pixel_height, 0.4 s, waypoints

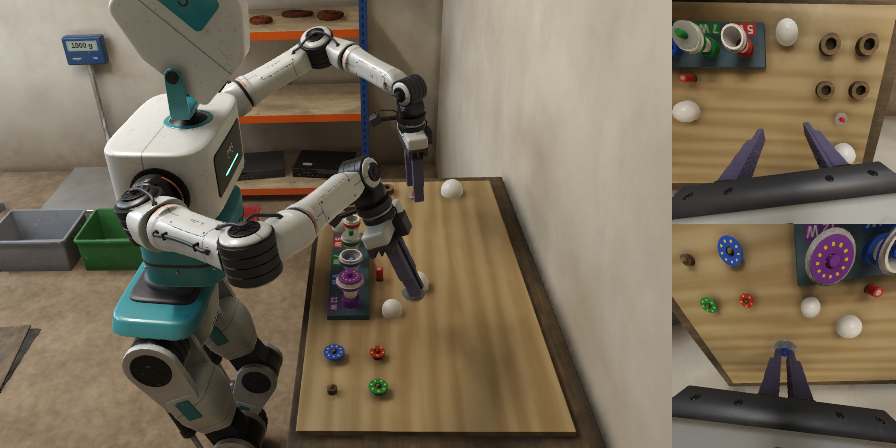R 123 773 989, 40 91 -13, 30 0 95, 11. L 165 773 1383, 7 100 1, -11 0 99, 72. Base. Camera 900, -2 53 85, 100 4 0

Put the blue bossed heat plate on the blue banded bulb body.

R369250139500500501497 L441173101501491495500 B500500500
